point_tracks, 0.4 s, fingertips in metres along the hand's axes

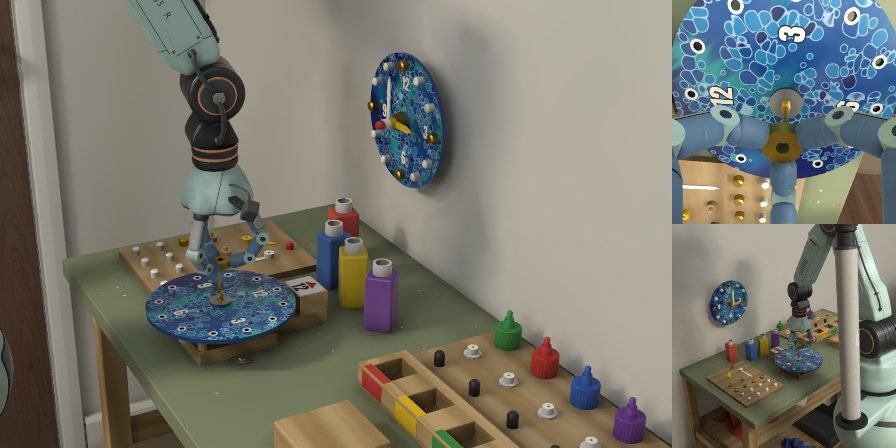R -156 58 1509, 0 91 41, -100 2 -6, 20, tips 0 -19 132, 15 8 132, -15 8 132. Base. Camera 779, 1 -91 -41
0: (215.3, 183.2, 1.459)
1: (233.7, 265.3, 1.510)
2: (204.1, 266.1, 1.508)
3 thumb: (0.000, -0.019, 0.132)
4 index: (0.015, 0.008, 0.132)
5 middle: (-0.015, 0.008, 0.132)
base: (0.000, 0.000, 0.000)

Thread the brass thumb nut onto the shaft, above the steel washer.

0: (214.2, 186.2, 1.461)
1: (227.4, 268.3, 1.511)
2: (208.6, 268.8, 1.509)
3 thumb: (0.000, -0.013, 0.128)
4 index: (0.005, 0.002, 0.125)
5 middle: (-0.004, 0.003, 0.125)
